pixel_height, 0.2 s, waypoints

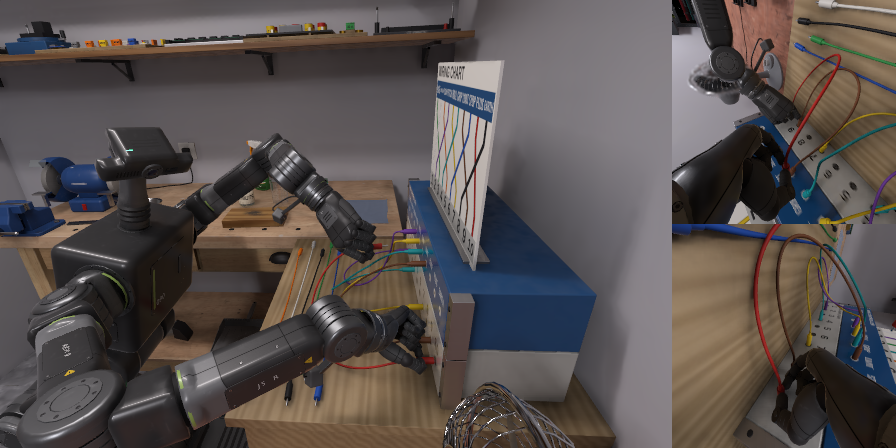R 138 475 466, 80 58 -14, 6 15 99, 1, tips 19 35 106, 19 56 108, 6 45 63, -10 43 56, -22 42 50. L 62 335 627, 79 56 25, -9 -30 95, 1, tips 18 -35 106, 19 -57 108, 7 -45 63, -10 -43 55, -22 -42 51. Base. Camera 513, -2 41 91, 100 4 0

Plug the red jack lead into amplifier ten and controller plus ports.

R430360038499500500499t501520488i504480486m500500500r500499499l500500500 L373247178500499500499t500492495i501508495m500500500r500500500l500500500 B500500500
